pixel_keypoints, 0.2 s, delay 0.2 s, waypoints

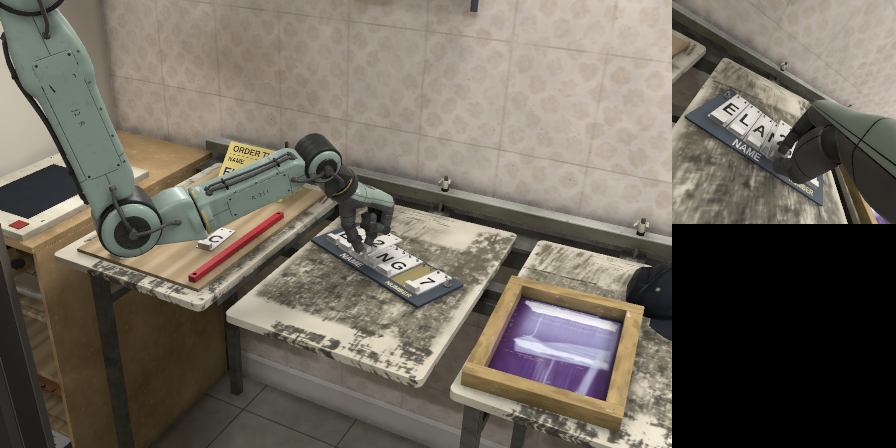R 56 37 1496, 3 87 49, 77 -33 55, 0, tips 20 43 148, 21 70 150, 8 54 76, -13 51 68. Base. Camera 800, 1 -89 -46

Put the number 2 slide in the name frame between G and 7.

R560480483557561484564556483t502506498i501494498m500500500r500500500 B500500500
